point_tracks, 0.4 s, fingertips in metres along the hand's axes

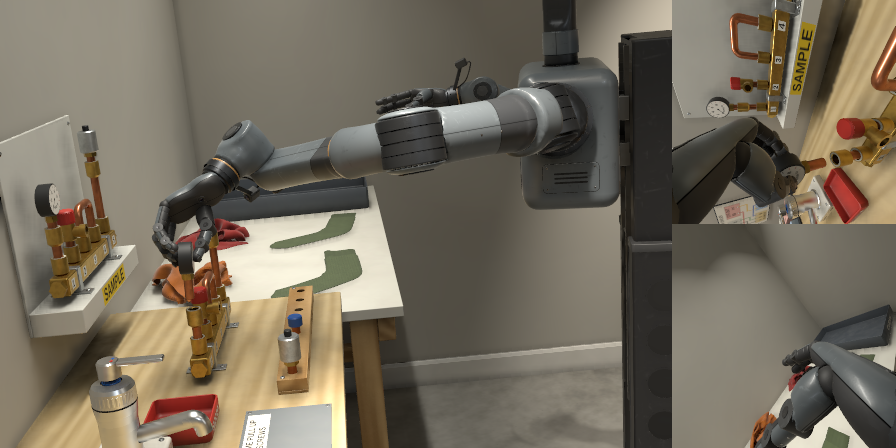R 140 -280 2020, -86 39 -33, -44 -23 87, 96, tips 17 -13 122, 29 106 123, 6 107 125, -18 107 121. L -243 50 1343, 8 85 -52, 99 -11 -3, 17, tips 17 -30 123, 25 -64 124, 6 -62 125, -14 -59 121. Base. Camera 579, -10 -96 -25
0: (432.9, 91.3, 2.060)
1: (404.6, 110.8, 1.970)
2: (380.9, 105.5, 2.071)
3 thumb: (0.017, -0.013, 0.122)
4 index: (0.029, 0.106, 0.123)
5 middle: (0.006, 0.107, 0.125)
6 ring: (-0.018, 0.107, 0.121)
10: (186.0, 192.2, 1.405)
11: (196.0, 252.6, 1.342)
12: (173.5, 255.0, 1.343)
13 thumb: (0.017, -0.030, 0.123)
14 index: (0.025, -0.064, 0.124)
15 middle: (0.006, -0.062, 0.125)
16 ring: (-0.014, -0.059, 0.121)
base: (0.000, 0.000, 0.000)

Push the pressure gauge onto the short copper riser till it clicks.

0: (433.0, 91.3, 2.060)
1: (404.7, 110.7, 1.970)
2: (381.0, 105.5, 2.071)
10: (188.0, 200.2, 1.415)
11: (193.6, 260.6, 1.351)
12: (180.3, 262.6, 1.353)
13 thumb: (0.017, -0.047, 0.118)
14 index: (0.024, -0.058, 0.122)
15 middle: (0.006, -0.054, 0.121)
16 ring: (-0.014, -0.056, 0.120)
